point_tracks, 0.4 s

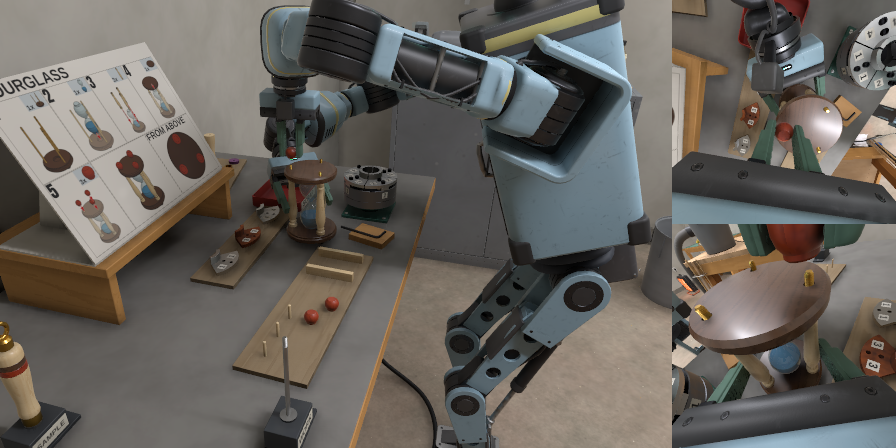R -62 -46 1126, 35 80 -48, -92 19 -35, 88. L -92 -152 1068, -2 88 47, 98 10 -15, 24. Base. Camera 559, 1 -88 -47
0: (289.5, 160.5, 1.184)
1: (329.5, 197.5, 1.145)
2: (282.7, 206.1, 1.107)
10: (288.8, 90.9, 1.011)
11: (300.6, 150.1, 1.065)
12: (280.0, 148.5, 1.071)
base: (0.000, 0.000, 0.000)

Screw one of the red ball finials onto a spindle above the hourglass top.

0: (289.5, 160.6, 1.185)
1: (327.9, 197.8, 1.144)
2: (284.5, 205.9, 1.109)
10: (288.1, 93.1, 1.004)
11: (298.0, 152.5, 1.058)
12: (281.3, 151.2, 1.063)
